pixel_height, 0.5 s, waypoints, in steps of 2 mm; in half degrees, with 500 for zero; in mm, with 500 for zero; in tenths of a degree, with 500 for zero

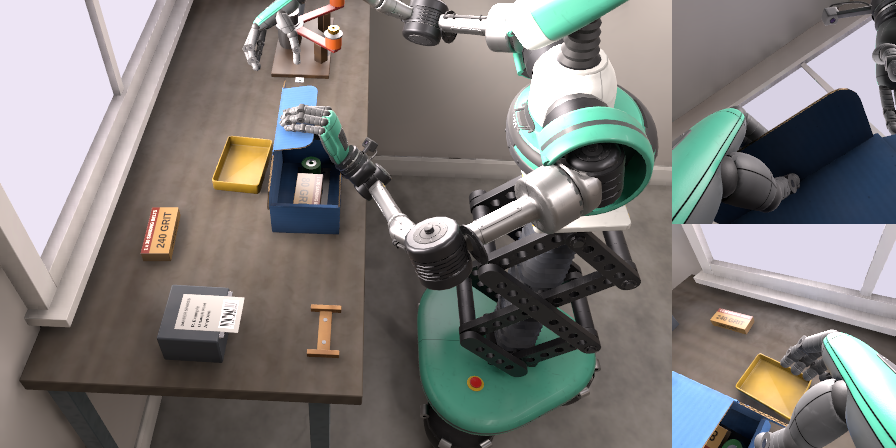R -123 801 1182, 15 80 -58, -99 13 -7, 73, tips 15 2 124, 21 91 125, 4 90 125, -13 91 122, -28 92 108. L -89 826 1026, -97 -10 22, -11 99 -7, 0, tips 15 -37 124, 21 -51 125, 4 -50 125, -13 -48 122, -27 -50 110. Base. Camera 1905, 1 75 66, 100 -1 0

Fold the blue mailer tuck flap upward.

R276064549500500500482t500510500i500489501m500489501r501490500l500490501 L287115540500500487500t500498499i500501500m500500500r500500500l500500500 B500500500
